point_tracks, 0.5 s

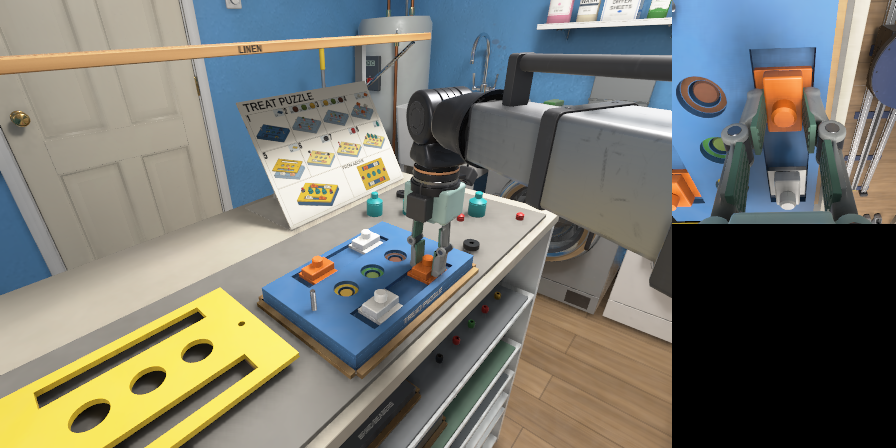R 148 59 585, 4 89 46, 71 30 -64, 27. Camera 387, -4 -89 -46
0: (433.2, 190.5, 0.529)
1: (414.7, 254.8, 0.599)
2: (440.1, 265.4, 0.570)

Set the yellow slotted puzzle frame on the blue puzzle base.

0: (434.0, 181.7, 0.523)
1: (411.4, 246.2, 0.598)
2: (445.3, 259.8, 0.558)
